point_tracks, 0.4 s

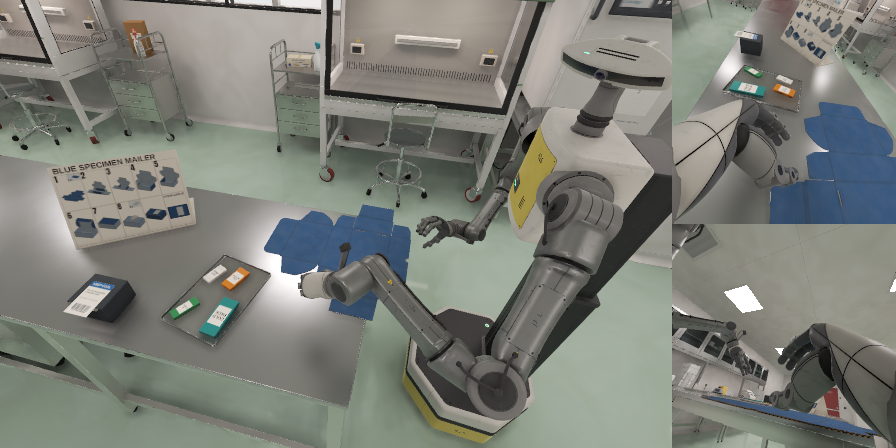R 334 57 1212, -76 55 -33, -31 -77 -56, 44, tips 14 20 135, 25 81 135, 6 81 135, -11 82 131. L -40 159 942, 17 11 98, 97 -17 -15, 45, tips 14 -20 134, 25 -81 135, 6 -81 135, -11 -82 131. Base. Camera 894, 3 -75 -66
0: (445.3, 220.6, 1.252)
1: (425.7, 244.5, 1.231)
2: (423.1, 231.7, 1.194)
3: (0.014, 0.020, 0.135)
4: (0.025, 0.081, 0.135)
5: (0.006, 0.081, 0.135)
6: (-0.011, 0.082, 0.131)
10: (311.0, 280.1, 0.824)
11: (331.9, 276.1, 0.937)
12: (310.4, 279.3, 0.947)
13: (0.014, -0.020, 0.134)
14: (0.025, -0.081, 0.135)
15: (0.006, -0.081, 0.135)
16: (-0.011, -0.082, 0.131)
base: (0.000, 0.000, 0.000)

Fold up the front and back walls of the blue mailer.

0: (443.9, 228.3, 1.257)
1: (423.9, 251.7, 1.234)
2: (422.0, 239.1, 1.197)
3: (0.014, 0.021, 0.135)
6: (-0.011, 0.081, 0.131)
10: (305.4, 286.9, 0.831)
11: (327.3, 274.3, 0.943)
12: (308.0, 283.1, 0.955)
